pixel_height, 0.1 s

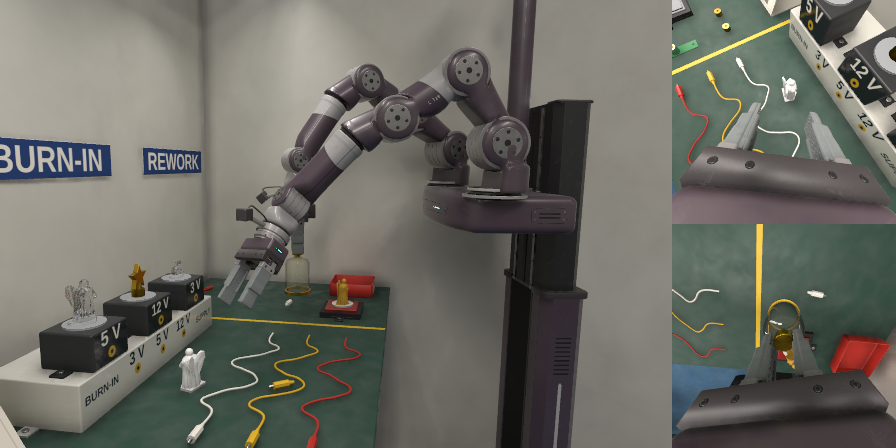R -96 214 1155, 2 100 1, -16 -1 99, 26. L -182 250 826, -40 75 -52, -70 12 71, 61. Camera 393, 0 13 99, 100 -1 0

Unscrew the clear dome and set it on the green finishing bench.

R297263137500501501474 L227303134500483507500
